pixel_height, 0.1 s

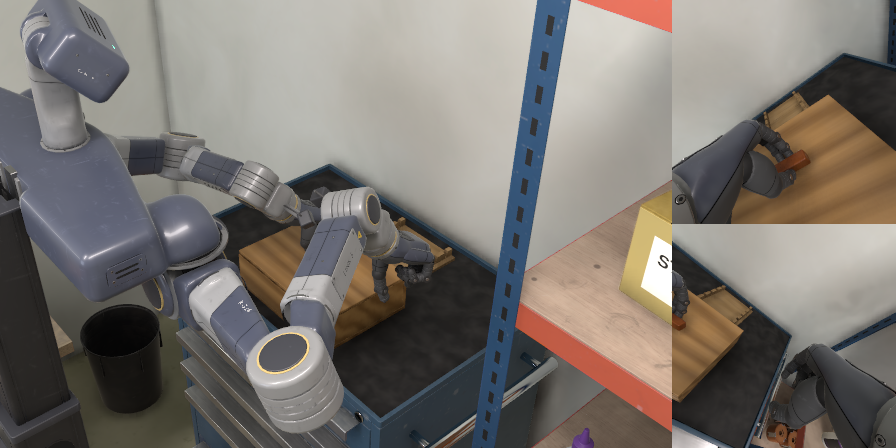R 101 878 1045, 0 100 0, 76 0 65, 23, tips 15 20 124, 15 73 126, 7 43 74, -10 40 66, -21 39 59. L -23 987 1272, 9 100 0, -75 7 -65, 13, tips 15 -32 124, 24 -59 126, 6 -60 125, -10 -43 56, -22 -42 51. Base. Camera 1090, 0 58 81, 100 0 0

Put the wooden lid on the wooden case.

R396286212500500500499t500500500i500500500m500500500r500500500l500500500 L321254100500500499488t502478492i498510496m499510495r500500500l501501501 B500500500
